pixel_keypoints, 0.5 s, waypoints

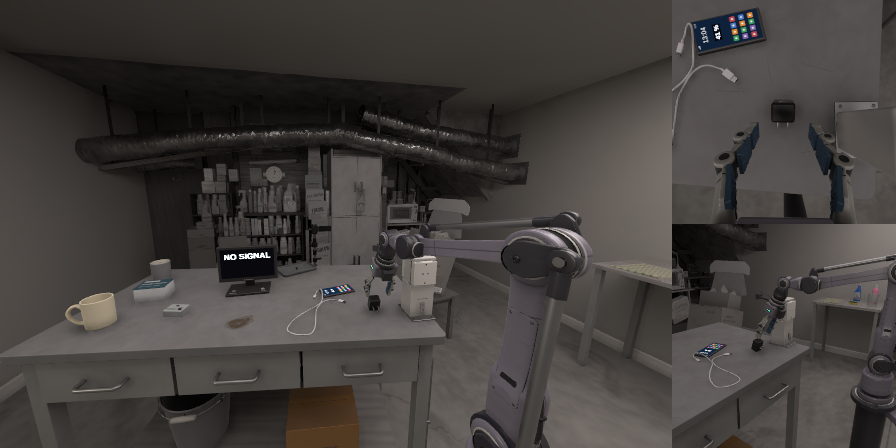R 150 240 801, -6 83 55, 99 -2 13, 66. Camera 465, 0 -99 -17

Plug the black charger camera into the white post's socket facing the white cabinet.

R541581558526614557547612556
